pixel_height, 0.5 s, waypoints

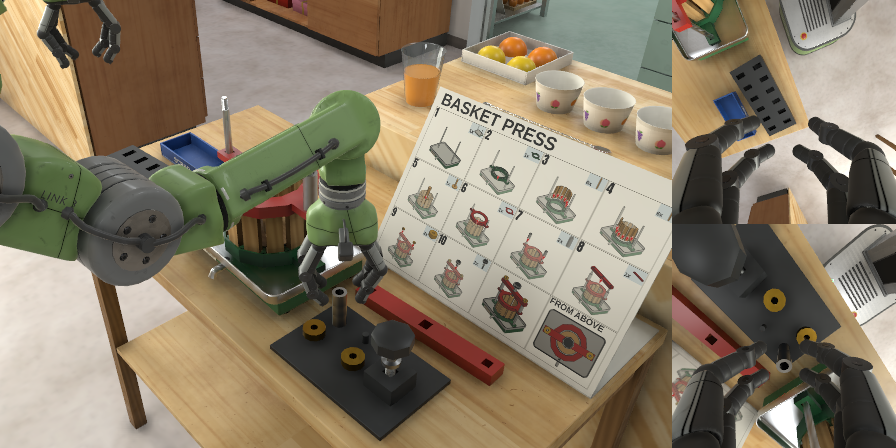R 10 635 738, 0 100 0, -100 0 -7, 36, tips 18 -26 147, 18 26 147, -18 26 147, -18 -26 147. L -413 439 1098, 0 100 0, -95 0 -32, 53, tips 18 34 147, 18 -34 147, -18 -18 147, -18 19 147. Base. Camera 728, 0 58 81, 100 -1 0

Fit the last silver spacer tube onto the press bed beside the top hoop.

R339288089501500499501t500500500i500501500m500500500r500500500 L084052289500500500501i500499500m500500500r500500500 B500500500
